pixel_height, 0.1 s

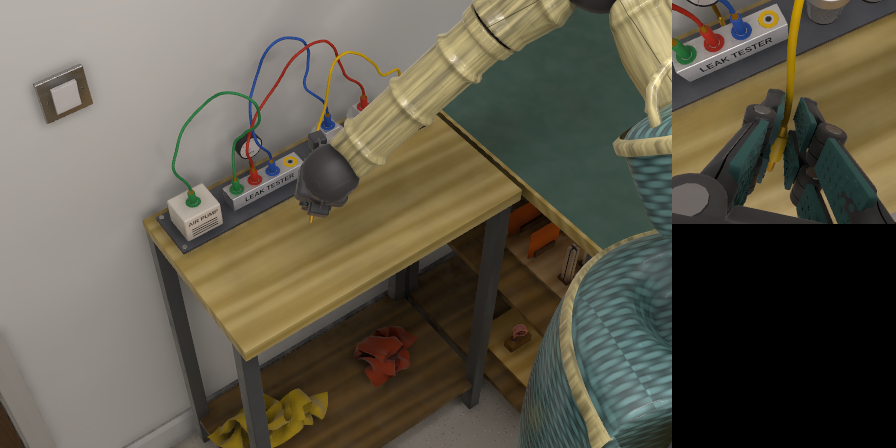R -63 1281 1155, -14 82 55, 98 21 -6, 12. Camera 1389, -2 76 65, 100 2 0

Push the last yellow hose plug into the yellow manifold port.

R314183114517491501488
